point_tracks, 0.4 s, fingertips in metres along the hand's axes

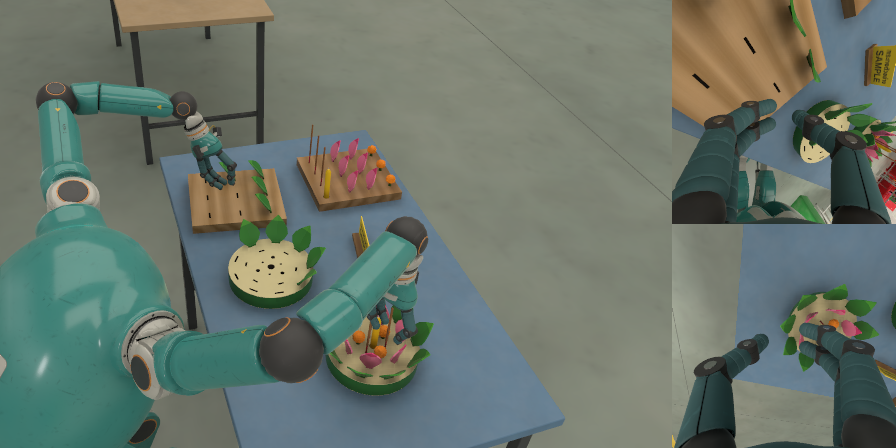R 103 202 1317, -7 76 64, -61 -54 58, 34, tips 0 -26 146, 12 25 147, -12 25 147. L -300 -116 1856, 39 80 46, 84 -10 -53, 17, tips 0 18 145, 12 -16 147, -12 -17 146. Base. Camera 2024, 8 -76 -65
0: (396.6, 283.6, 1.240)
1: (397.7, 336.6, 1.301)
2: (379.4, 318.9, 1.333)
3 thumb: (0.000, -0.026, 0.146)
4 index: (0.012, 0.025, 0.147)
5 middle: (-0.012, 0.025, 0.147)
10: (203.3, 142.7, 1.800)
11: (229.6, 179.4, 1.846)
12: (219.4, 181.2, 1.866)
13 thumb: (0.000, 0.018, 0.145)
14 index: (0.012, -0.016, 0.147)
15 middle: (-0.012, -0.017, 0.146)
base: (0.000, 0.000, 0.000)

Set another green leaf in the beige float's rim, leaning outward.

0: (396.6, 283.6, 1.240)
1: (397.6, 336.5, 1.302)
2: (379.5, 319.0, 1.332)
10: (187.0, 126.7, 1.859)
11: (218.2, 154.9, 1.926)
12: (207.3, 160.1, 1.937)
15 middle: (-0.012, -0.016, 0.146)
